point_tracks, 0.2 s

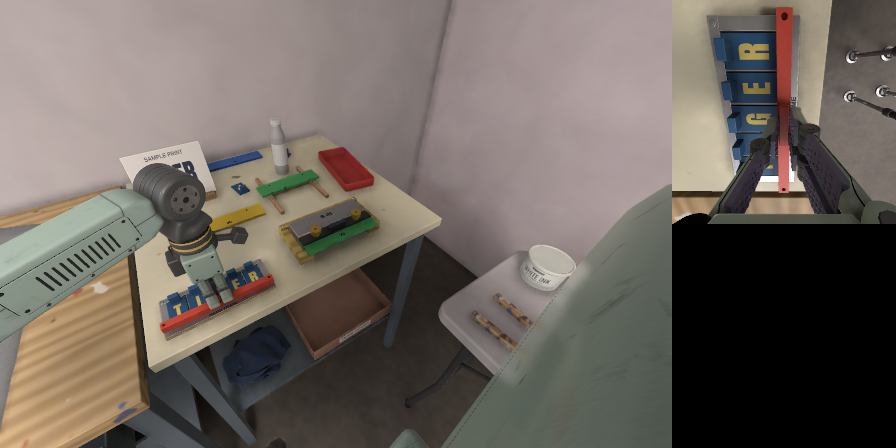R -236 140 551, -1 75 66, 54 56 -63, 11. Camera 515, 0 -75 -66
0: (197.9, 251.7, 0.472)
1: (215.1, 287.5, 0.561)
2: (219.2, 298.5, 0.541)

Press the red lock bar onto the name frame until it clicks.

0: (197.9, 251.9, 0.473)
1: (215.8, 289.4, 0.558)
2: (218.5, 296.6, 0.545)
